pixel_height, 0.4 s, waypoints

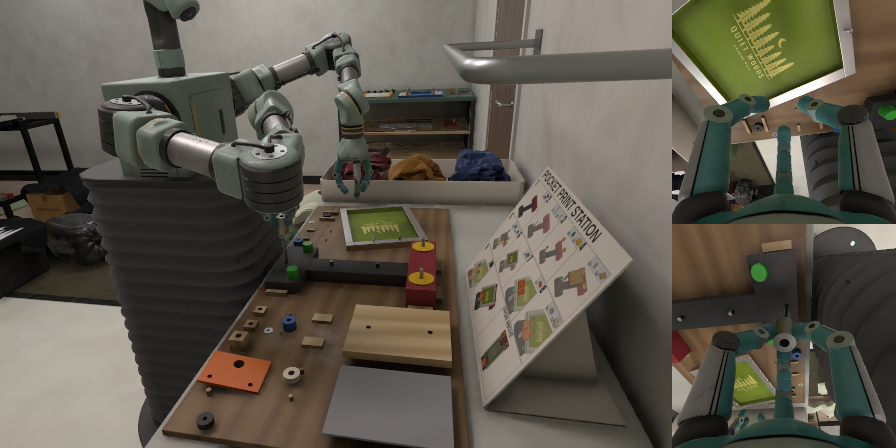R -143 362 907, 0 100 0, -67 0 74, 19, tips 0 -18 146, 16 9 146, -14 8 146. L 33 381 1144, 0 100 0, 14 0 -99, 39, tips 0 27 147, 24 -14 146, -24 -14 146. Base. Camera 521, -2 39 92, 100 6 0

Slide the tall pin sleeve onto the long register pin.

R281217159501500500485t500511495i486492493m513494493 L354189140500500500499t500500500i500500500m500500500 B500500500
